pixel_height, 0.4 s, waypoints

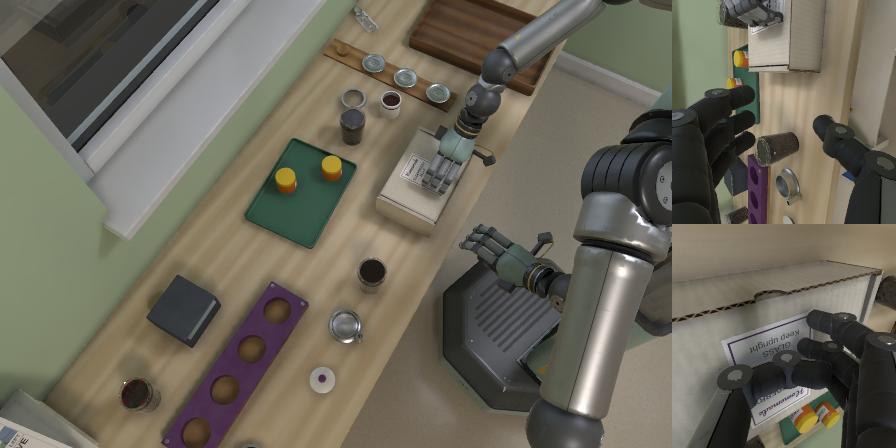R 246 1203 668, -33 86 -40, -38 -51 -77, 0, tips 0 22 110, 23 27 146, 0 19 143, -23 23 147. L 304 1110 448, -53 58 62, 50 80 -33, 50, tips 0 35 145, 23 -33 146, 0 -33 147, -23 -33 147. Base. Camera 1288, 0 91 42, 100 0 0

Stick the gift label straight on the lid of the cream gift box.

R436180083501500499500t500500500i500499500m500499501r500500500 L477248177500500500501t500500500i500500500m500500500r500500500 B500500500
